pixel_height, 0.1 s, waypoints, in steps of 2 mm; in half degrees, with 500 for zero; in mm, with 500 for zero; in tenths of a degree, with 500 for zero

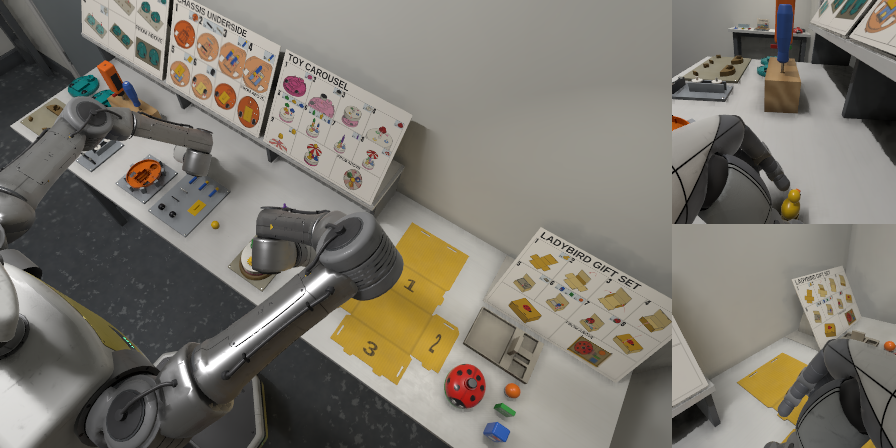R 26 970 476, 12 81 58, 99 -3 -16, 15, tips 15 29 134, 16 73 136, 7 47 80, -11 44 71. L -442 1187 930, 19 79 58, 95 1 -32, 18, tips 15 -27 134, 17 -75 135, 7 -48 81, -11 -43 71. Base. Camera 2015, 4 88 48, 100 -4 0

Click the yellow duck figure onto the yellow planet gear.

R329240523499500501499t500499500i500499500m500500500r500500500 L198150414500500500499t501500500i500500500m500500500r500500500 B500501500
